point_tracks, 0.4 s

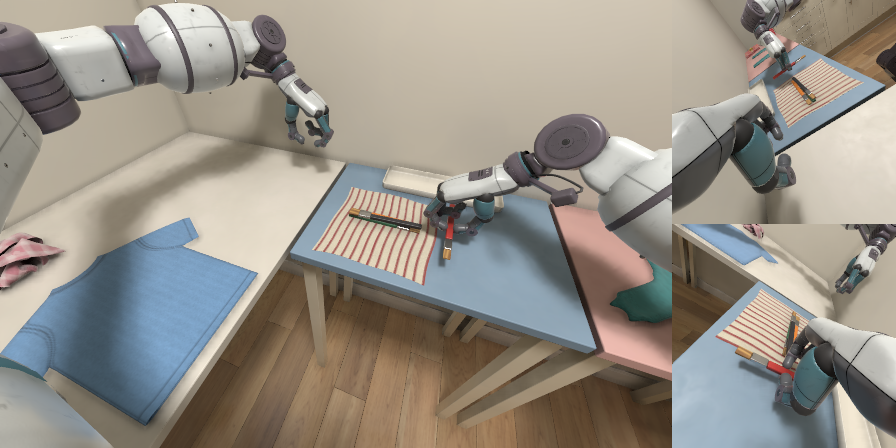R 254 13 571, 0 72 69, -90 -31 32, 0, tips 24 42 133, 27 71 135, 9 54 83. L -72 -220 701, 0 72 69, -92 -27 28, 15, tips 24 -33 134, 25 -83 135, 9 -54 93. Base. Camera 441, 0 -72 -69
0: (466.7, 184.8, 0.488)
1: (452.0, 230.1, 0.567)
2: (442.7, 227.3, 0.574)
3: (0.024, 0.042, 0.133)
4: (0.027, 0.071, 0.135)
5: (0.009, 0.054, 0.083)
10: (305.8, 97.9, 0.618)
11: (303.5, 142.7, 0.706)
12: (314.9, 145.0, 0.697)
13: (0.024, -0.033, 0.134)
14: (0.025, -0.083, 0.135)
15: (0.009, -0.054, 0.093)
base: (0.000, 0.000, 0.000)

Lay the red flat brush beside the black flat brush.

0: (444.1, 172.5, 0.501)
1: (434.3, 222.2, 0.570)
2: (426.9, 217.9, 0.583)
3: (0.024, 0.047, 0.131)
4: (0.028, 0.065, 0.133)
5: (0.009, 0.055, 0.080)
10: (305.7, 98.1, 0.619)
11: (303.4, 142.9, 0.707)
12: (314.8, 145.2, 0.697)
14: (0.025, -0.084, 0.135)
